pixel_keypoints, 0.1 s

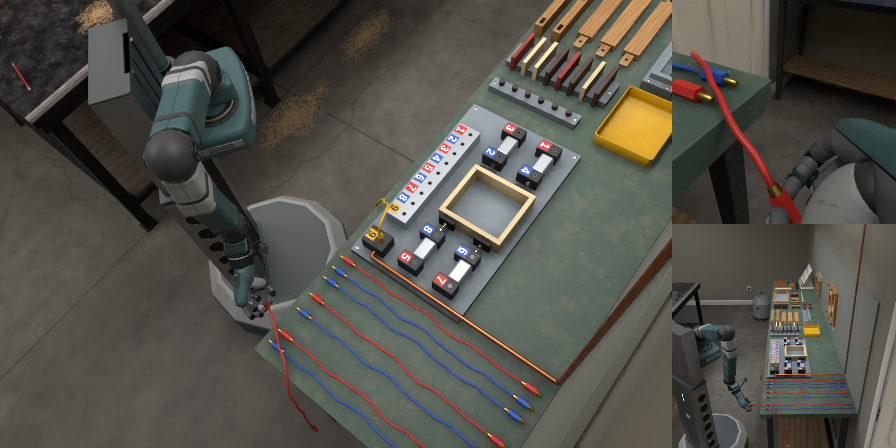R -172 217 1449, 65 55 52, -53 82 -22, 2, tips 18 34 106, 18 57 107, 7 46 62. Base. Camera 2100, -16 -47 -87

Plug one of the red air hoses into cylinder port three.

R399589500434620499432628500t501512494i502489494m500500499 B500500500
